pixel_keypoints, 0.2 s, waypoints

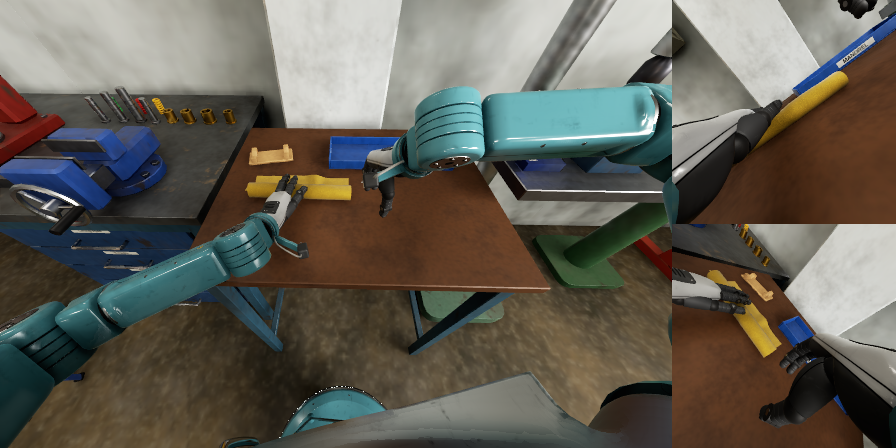R 83 -55 460, 0 63 78, -24 -76 61, 62, tips 15 8 124, 21 85 125, 4 85 125. L -110 -16 567, 12 24 96, 2 97 -25, 30, tips 56 -104 75, 27 -144 97, 5 -153 102. Base. Camera 1269, 0 -63 -78

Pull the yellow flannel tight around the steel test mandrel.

R549380501545478505533440497t500500500i500500500m500500500 L438475516457509514456485511t501500500i500500500m500500500 B500500500
